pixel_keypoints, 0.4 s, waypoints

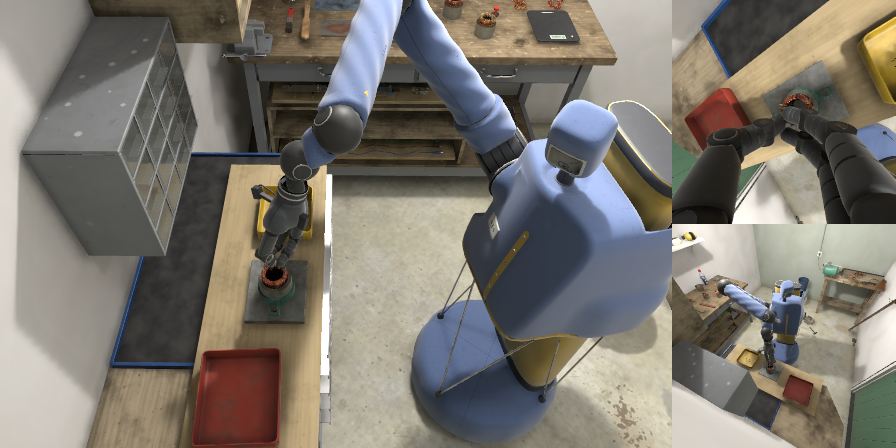R -135 73 1150, -26 72 64, 52 -45 72, 0, tips 0 -10 176, 15 7 178, -15 6 177. Camera 1143, 0 -61 -79

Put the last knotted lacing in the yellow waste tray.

R448411574435474571439465574t500503499i500496498m500498499
